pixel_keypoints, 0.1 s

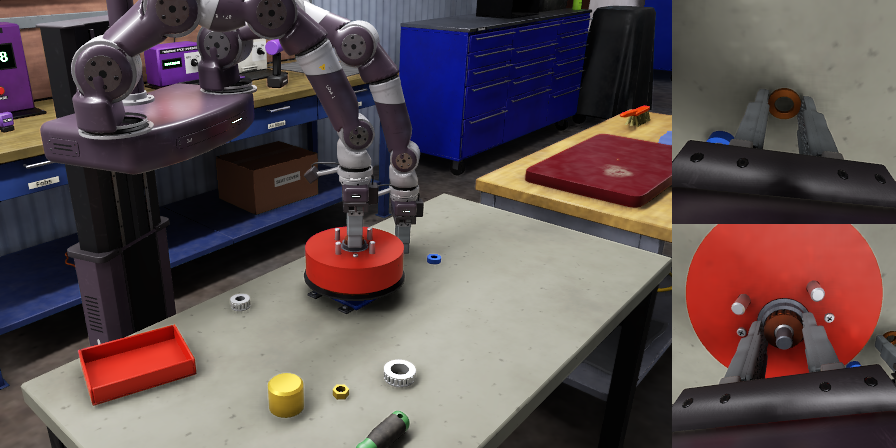R 38 26 1307, 0 92 40, -3 -40 92, 40. L 160 51 1533, 1 92 39, -3 -39 92, 33. Base. Camera 668, -1 -92 -40

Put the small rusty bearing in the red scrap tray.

R518436500518521515517515487 L566461500564527490565532510 B500500500
